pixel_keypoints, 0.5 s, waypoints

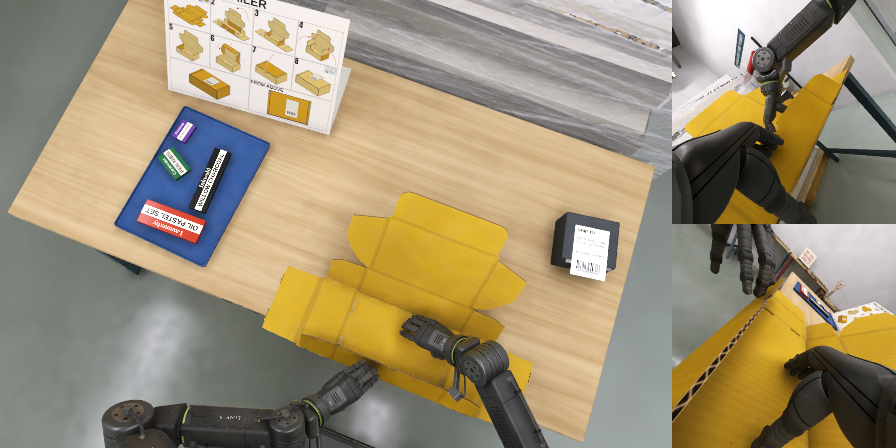R 191 264 1333, -4 24 97, -83 -55 11, 81, tips 12 -11 103, 18 89 104, 3 88 106, -11 90 102, -24 88 86. L 43 345 1276, 29 1 96, -79 57 23, 81, tips 13 10 103, 18 -89 104, 3 -92 105, -10 -85 103, -23 -87 86. Base. Camera 2165, 1 -28 -96

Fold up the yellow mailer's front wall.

R593671509603697506565660508t501503501i500500500m501507499r500500500l500500500 L511724515501728510541701520t501500500m500502500r498489497l499499499 B500500500
